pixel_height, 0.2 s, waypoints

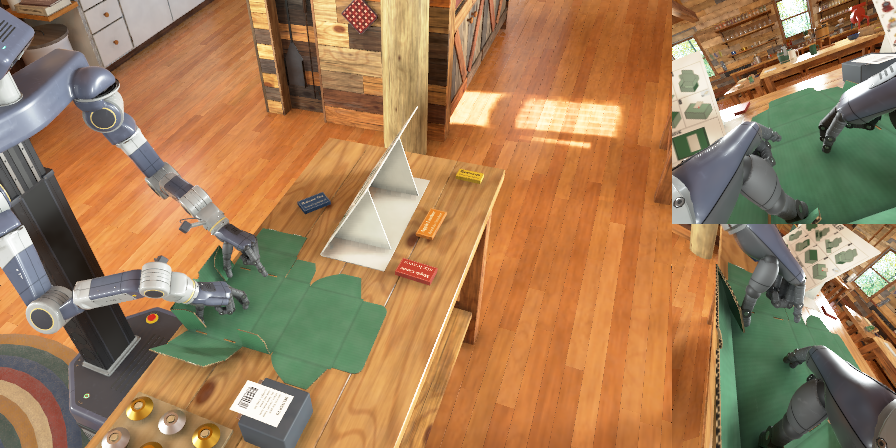R -393 1154 989, 4 100 0, 88 -3 47, 96, tips 15 -12 122, 24 106 124, 6 106 126, -10 40 66, -22 39 59. L -340 1130 1104, 12 91 -41, -93 25 28, 67, tips 16 7 123, 16 -106 124, 6 -44 74, -10 -40 66, -21 -39 60. Base. Camera 1169, -6 66 75, 100 9 0

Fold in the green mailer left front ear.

R223316000499500506500t500504501i500500500m496505500r500501501l501500500 L251272039500500500491t499489502i499508502m500500500r500500500l501501500 B500500500
